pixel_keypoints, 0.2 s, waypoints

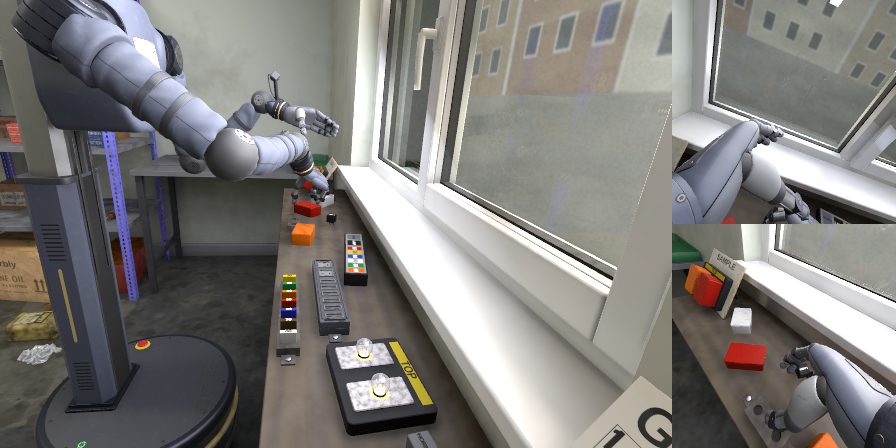R -93 -77 1115, -33 74 59, 83 -7 55, 65, tips 15 7 124, 24 87 125, 7 87 125, -10 40 66, -21 39 59. L -50 -293 1104, 51 72 -48, -83 25 -50, 96, tips 15 12 123, 21 -106 124, 4 -106 125, -13 -107 122, -28 -104 102. Camera 376, 5 -95 -32

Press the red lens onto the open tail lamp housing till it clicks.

R483410548459456540481453550t501500500i500500500m500500500r500500500l500500500 L465326500
